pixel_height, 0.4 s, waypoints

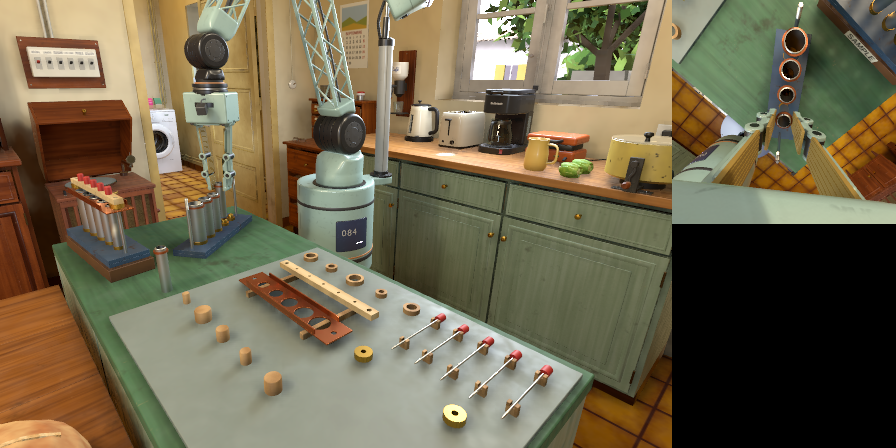R -330 274 1106, 0 100 0, -98 0 20, 32. Base. Camera 426, 0 34 94, 100 0 0

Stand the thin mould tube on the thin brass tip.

R219181149500500500491 B500500500
